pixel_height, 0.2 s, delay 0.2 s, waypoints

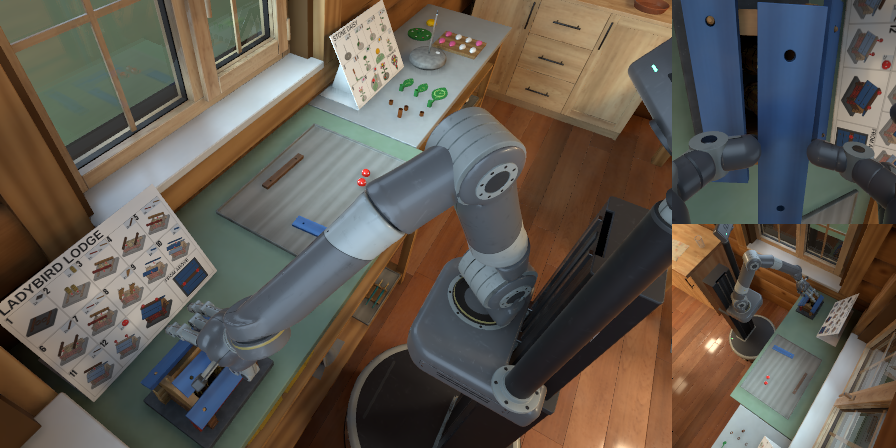R -205 846 388, -41 88 26, -73 -48 48, 34, tips 0 -30 158, 30 95 176, 0 28 160, -30 96 176. Base. Camera 1025, 3 75 66, 100 -4 0

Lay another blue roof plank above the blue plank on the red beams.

R212361161502498501485t500507497i500500500m500490496r500500500 B500500500
